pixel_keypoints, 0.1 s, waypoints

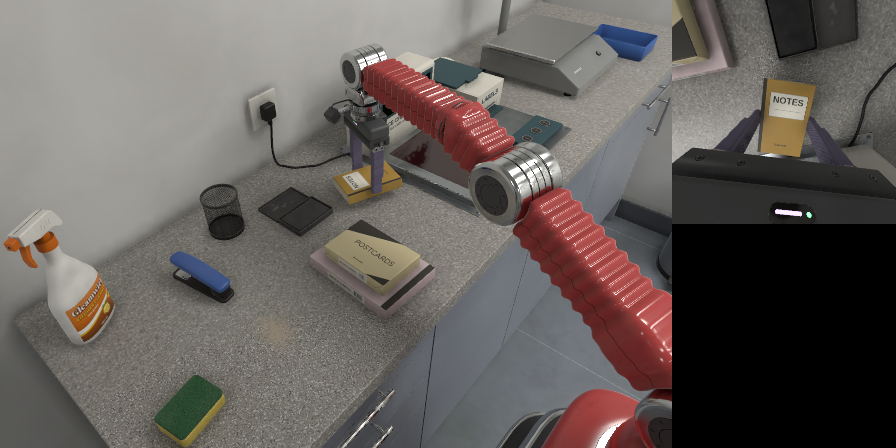R 72 -111 1198, 6 75 66, -43 -58 69, 85. Camera 1677, -5 -75 -66

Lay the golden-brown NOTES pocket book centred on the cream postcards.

R529347483539431486519399482
